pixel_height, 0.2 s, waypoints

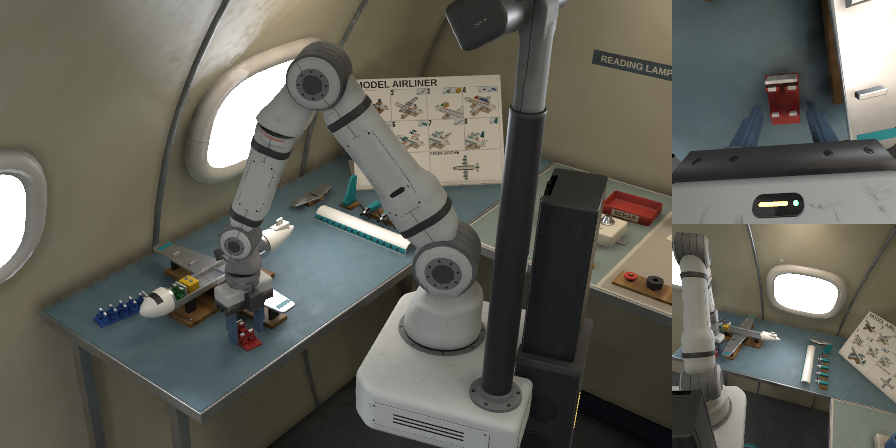R -185 1052 1425, 0 100 0, 76 0 65, 52. Base. Camera 1080, 0 49 87, 100 0 0

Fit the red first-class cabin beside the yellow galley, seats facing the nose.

R245331026500500500473 B500500500
